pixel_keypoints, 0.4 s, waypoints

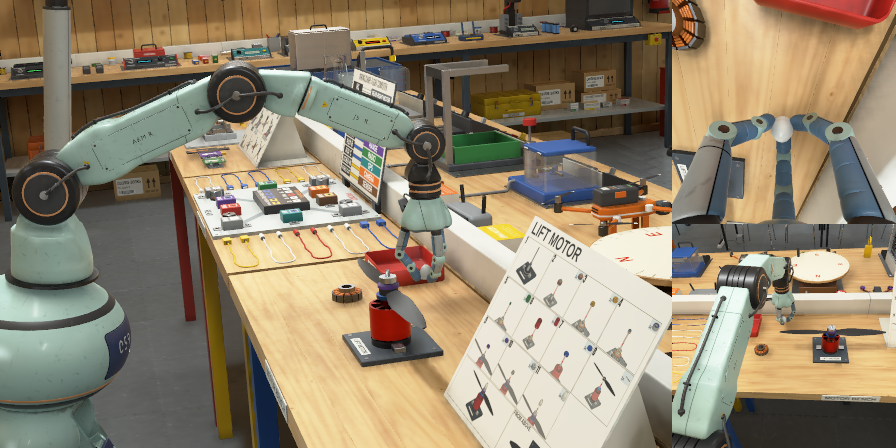R 173 93 2026, 6 97 25, 99 -2 -13, 17, tips 0 -20 146, 14 8 146, -11 6 146. Base. Camera 662, -6 -97 -25

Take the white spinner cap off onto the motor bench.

R589516506586608505597607506t500511495i490493494m510491493
